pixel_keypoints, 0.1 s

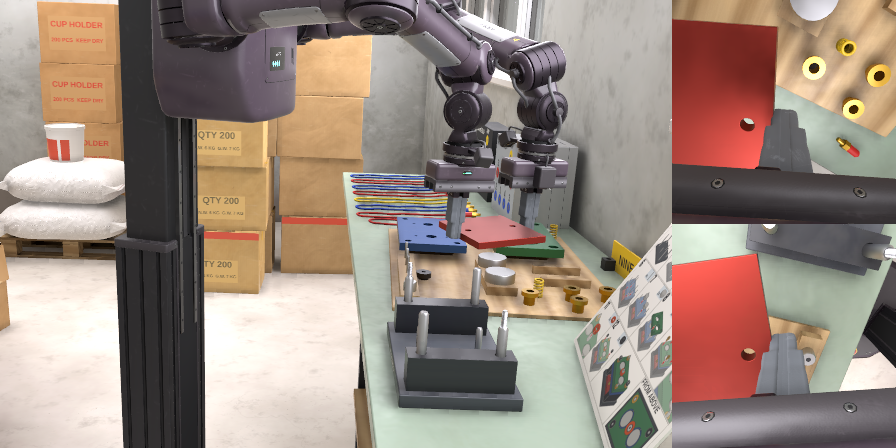R 204 12 1245, -7 97 25, -95 1 -30, 0. L 343 2 1293, -6 97 25, 95 -2 31, 0. Base. Camera 491, 3 -97 -26

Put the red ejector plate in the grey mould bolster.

R628403501629504503616505502 L693404496686502495676502495 B501499495
